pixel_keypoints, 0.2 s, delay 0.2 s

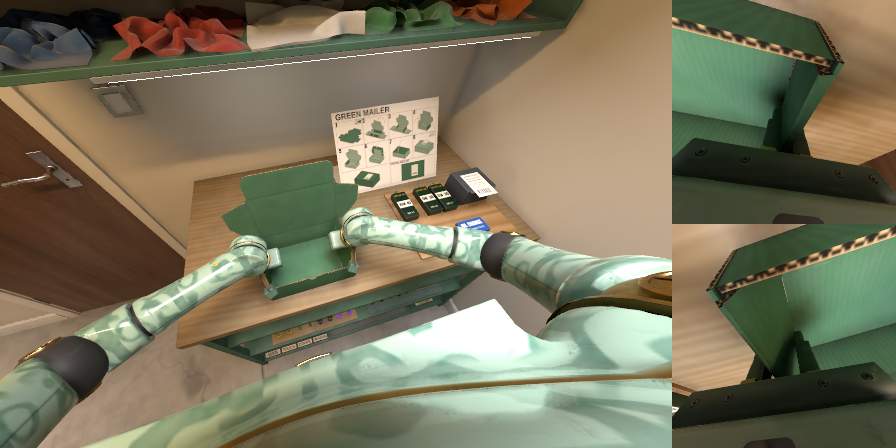R 19 69 721, -18 29 94, -96 17 -24, 29. L -211 128 679, -11 28 95, -96 24 -18, 8. Base. Camera 1515, 0 -59 -80

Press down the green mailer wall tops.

R514518507512528503504531513 L422554502428562503435561500 B500500500
